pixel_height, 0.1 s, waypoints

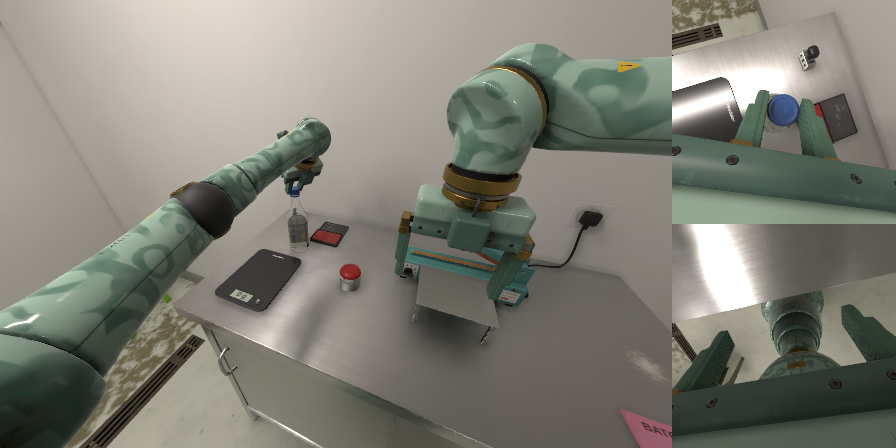R 151 227 227, 0 100 0, 93 0 -37, 110. L -129 272 644, -35 81 47, 79 -1 61, 31. Head 22 32. Camera 510, 0 53 85, 100 0 0

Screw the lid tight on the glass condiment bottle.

R444275283 L293189232499560500486 E499502
